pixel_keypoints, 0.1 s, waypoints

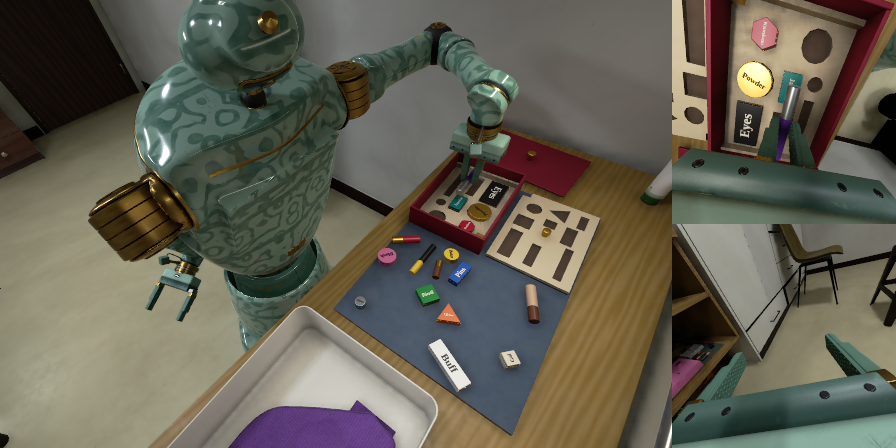R -512 262 997, -31 88 -37, -93 -19 33, 110. L 325 -116 808, 9 66 74, -78 -42 47, 15. Base. Camera 1367, -9 -66 -74

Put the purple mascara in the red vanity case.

R348573500346638500314620500 L631361554617419546627424551 B500500500
